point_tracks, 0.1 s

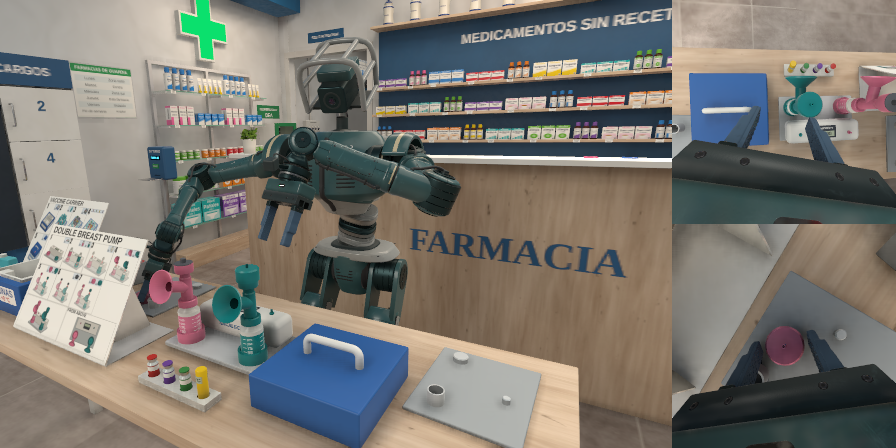R -598 216 1259, -41 91 9, -26 -21 94, 63. L -128 28 845, -29 95 -10, -73 -15 67, 64. Base. Camera 522, -2 -97 -23
0: (157.0, 257.5, 1.248)
1: (140.1, 297.4, 1.220)
2: (145.1, 287.5, 1.298)
10: (290.9, 182.3, 0.857)
11: (261.6, 233.1, 0.874)
12: (286.8, 240.0, 0.817)
base: (0.000, 0.000, 0.000)

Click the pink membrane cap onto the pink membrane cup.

0: (157.2, 258.5, 1.249)
1: (140.3, 298.1, 1.222)
2: (145.1, 288.6, 1.297)
10: (305.3, 181.9, 0.853)
11: (276.4, 233.7, 0.867)
12: (304.4, 240.0, 0.813)
